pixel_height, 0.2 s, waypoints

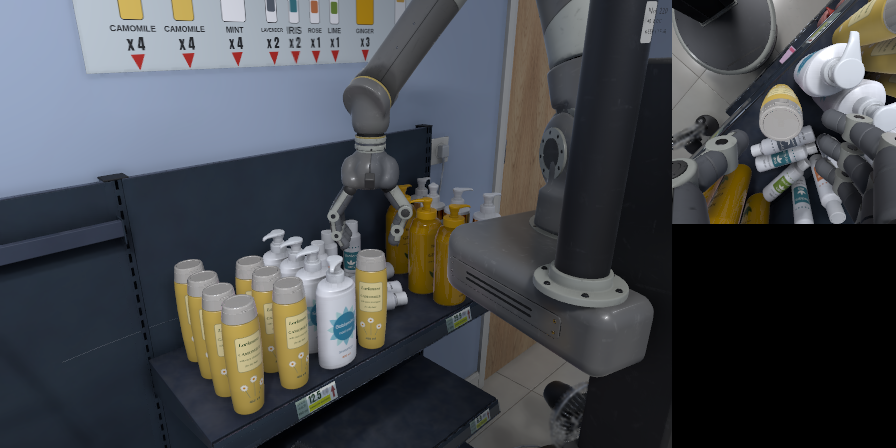R 59 347 913, -1 100 0, -99 -1 13, 76, tips 0 -50 176, 30 48 178, 0 49 178, -30 49 178. Base. Camera 601, -1 33 94, 100 3 0

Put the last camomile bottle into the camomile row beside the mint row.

R371235251501497499500t500500500i500500500m500500500r500500500 B500500500
